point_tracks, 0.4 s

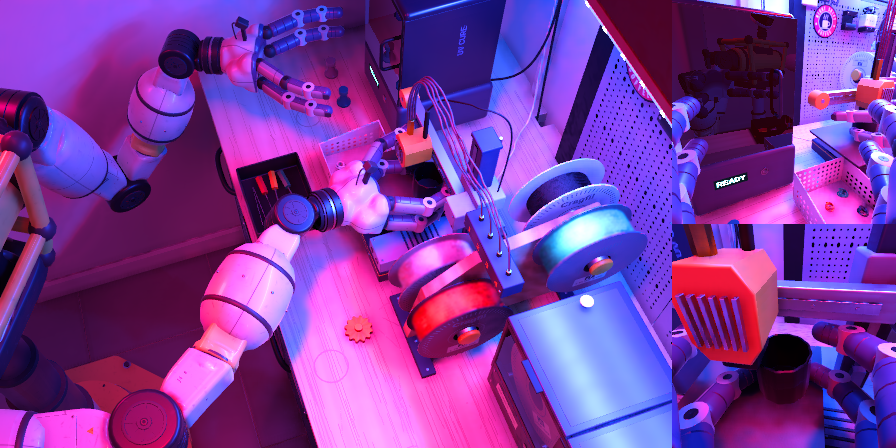R 199 -97 1746, 86 -27 44, 47 75 -47, 138, tips 29 -117 235, 29 47 235, -29 42 235, -29 -44 236. L -17 -360 1825, 99 7 -11, -11 85 -51, 202, tips 29 117 235, 29 -117 235, -29 -117 235, -29 117 235. Camera 1622, -3 -52 -86
0: (381.7, 191.5, 1.693)
1: (409.8, 150.8, 1.783)
2: (449.2, 204.8, 1.709)
3: (0.029, -0.117, 0.235)
4: (0.029, 0.047, 0.235)
5: (-0.029, 0.042, 0.235)
6: (-0.029, -0.044, 0.236)
10: (273.9, 57.4, 1.838)
11: (321.3, 98.7, 1.768)
12: (333.2, 23.3, 1.882)
13: (0.029, 0.117, 0.235)
14: (0.029, -0.117, 0.235)
15: (-0.029, -0.117, 0.235)
16: (-0.029, 0.117, 0.235)

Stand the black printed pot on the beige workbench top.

0: (363.8, 199.1, 1.682)
1: (392.9, 157.7, 1.771)
2: (431.9, 212.5, 1.697)
5: (-0.029, 0.030, 0.233)
6: (-0.029, -0.034, 0.234)
14: (0.029, -0.117, 0.234)
15: (-0.029, -0.117, 0.234)
16: (-0.029, 0.117, 0.234)
